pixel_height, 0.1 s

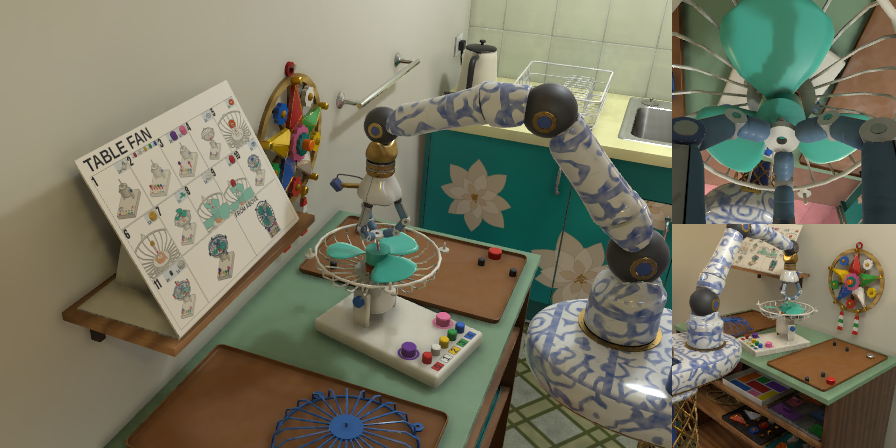R 104 771 1381, 0 100 0, 61 0 79, 24, tips 0 -22 132, 17 9 132, -17 10 132. Base. Camera 1007, 1 47 88, 100 -2 0

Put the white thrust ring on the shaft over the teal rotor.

R377236233498500499486t500503498i495498498m505497498 B500500500
